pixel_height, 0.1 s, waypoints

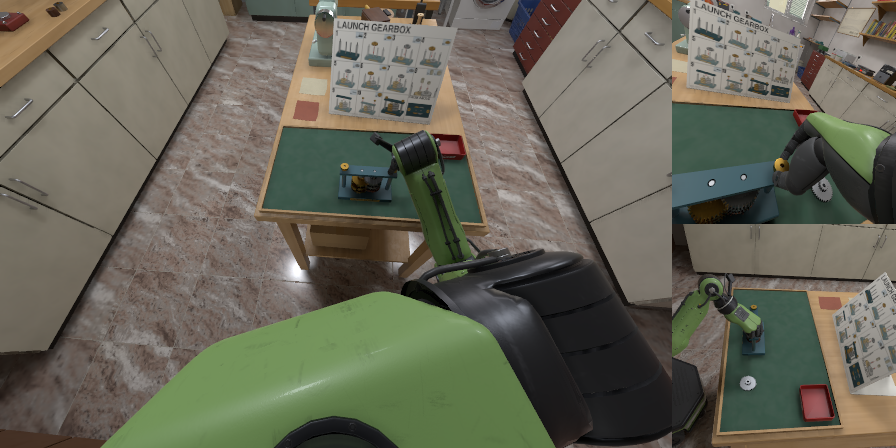R 169 509 439, -18 97 16, 62 -2 78, 8, tips 16 31 123, 15 64 125, 6 44 66, -10 41 58. Base. Camera 639, 0 89 45, 100 0 0

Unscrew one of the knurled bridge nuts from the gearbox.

R392167131484436456492t501514495i502486496m500500497r500500500 B500500500
